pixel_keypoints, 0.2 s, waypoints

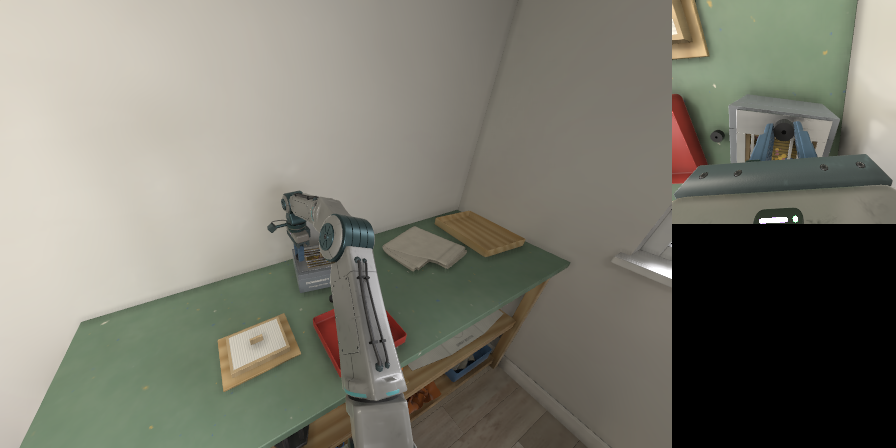R -140 120 904, 0 87 50, -48 -43 76, 27. Base. Camera 1531, 0 -87 -50

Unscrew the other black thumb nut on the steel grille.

R460505500466547511460542489 B500500500
